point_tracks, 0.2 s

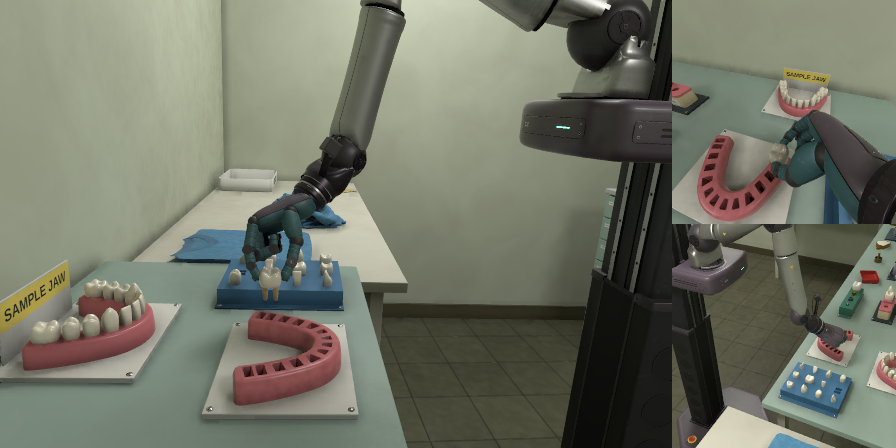R -99 72 699, 0 94 -34, -100 -2 -6, 16, tips 15 25 124, 16 67 125, 7 45 63, -10 42 56, -22 42 51. Base. Camera 352, 4 -97 -24
0: (272.9, 197.5, 0.740)
1: (281.1, 271.2, 0.700)
2: (257.2, 270.8, 0.698)
3: (0.015, 0.025, 0.124)
4: (0.016, 0.067, 0.125)
5: (0.007, 0.045, 0.063)
6: (-0.010, 0.042, 0.056)
7: (-0.022, 0.042, 0.051)
base: (0.000, 0.000, 0.000)

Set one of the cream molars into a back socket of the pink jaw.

0: (279.5, 206.6, 0.750)
1: (272.7, 277.1, 0.696)
2: (259.3, 275.9, 0.699)
3: (0.017, 0.043, 0.119)
4: (0.018, 0.050, 0.121)
7: (-0.021, 0.042, 0.051)
